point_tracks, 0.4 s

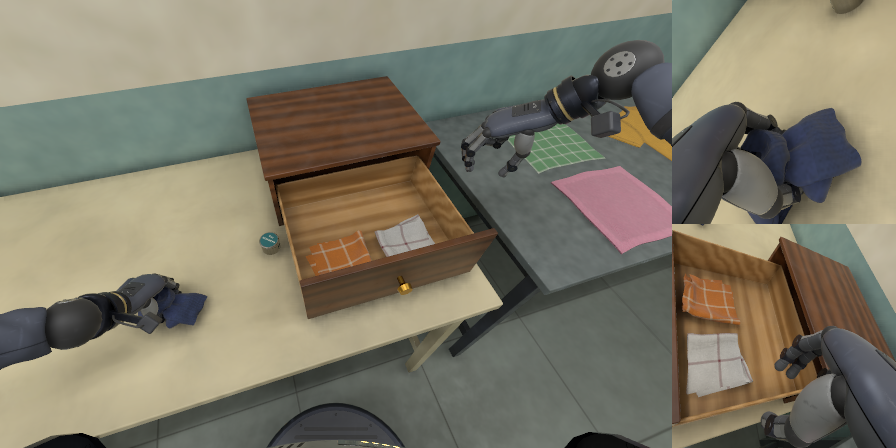R 293 -111 582, 0 61 79, -93 -29 22, 45, tips 15 17 124, 24 77 125, 6 77 125, -10 40 66, -21 39 59. L -371 184 669, 0 60 80, -9 79 -60, 27, tips 15 -26 124, 23 -67 125, 7 -68 125, -10 -41 61, -22 -40 55. Base. Head 0 53. Camera 641, 0 -61 -79
0: (516.4, 109.3, 0.487)
1: (504.2, 170.0, 0.575)
2: (469.2, 161.5, 0.589)
3: (0.015, 0.017, 0.124)
4: (0.024, 0.077, 0.125)
5: (0.006, 0.077, 0.125)
6: (-0.010, 0.040, 0.066)
7: (-0.021, 0.039, 0.059)
10: (139.5, 281.7, 0.573)
11: (163.0, 316.4, 0.654)
12: (172.1, 296.1, 0.683)
13: (0.015, -0.026, 0.124)
14: (0.023, -0.067, 0.125)
15: (0.007, -0.068, 0.125)
16: (-0.010, -0.041, 0.061)
17: (-0.022, -0.040, 0.055)
base: (0.000, 0.000, 0.000)
head: (-0.002, 0.919)

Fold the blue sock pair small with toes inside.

0: (516.5, 109.3, 0.487)
1: (504.3, 170.0, 0.575)
2: (469.2, 161.5, 0.589)
6: (-0.010, 0.040, 0.065)
10: (121.7, 266.2, 0.525)
11: (149.4, 305.8, 0.607)
12: (159.9, 284.1, 0.635)
13: (0.015, -0.025, 0.124)
14: (0.023, -0.067, 0.126)
15: (0.006, -0.068, 0.125)
16: (-0.010, -0.040, 0.064)
17: (-0.021, -0.039, 0.057)
